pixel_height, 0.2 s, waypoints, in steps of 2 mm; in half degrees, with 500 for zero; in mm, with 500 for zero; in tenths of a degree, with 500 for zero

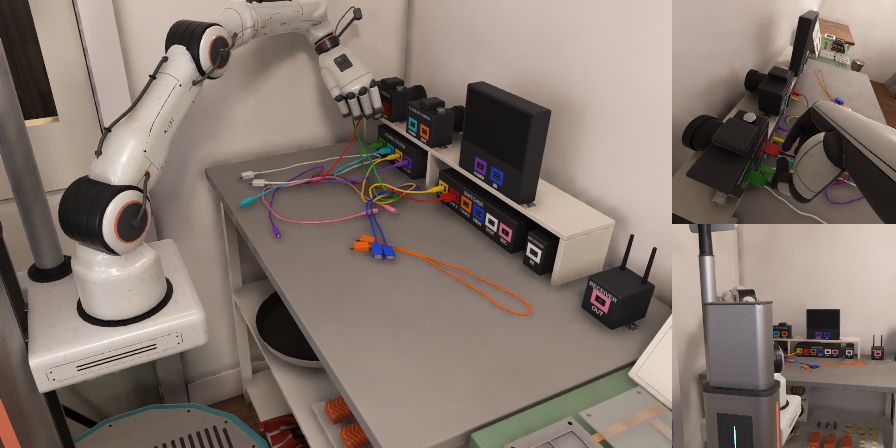R 86 514 1430, 30 91 26, 42 12 -90, 3, tips 24 48 154, 26 84 157, 9 62 105, -14 57 94, -31 55 84. Base. Camera 1504, 0 51 86, 100 1 0

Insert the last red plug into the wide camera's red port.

R370114496500500500497t500503500i500495500m500500499r500500500l500500500 B500500500
